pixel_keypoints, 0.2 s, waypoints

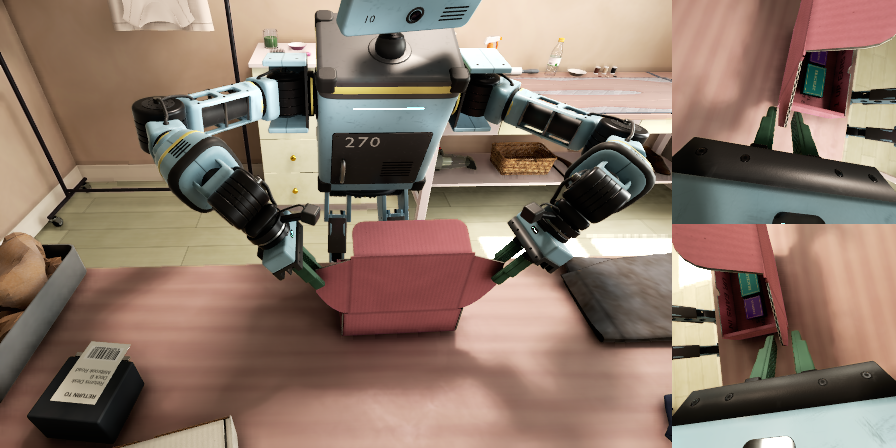R -35 95 701, 55 64 54, 6 62 -79, 22. L 305 90 727, -57 66 48, -7 -63 77, 22. Base. Camera 687, 1 -79 -61

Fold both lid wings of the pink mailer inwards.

R446525517486579503486590528 L703517514650572501653583524 B500500500
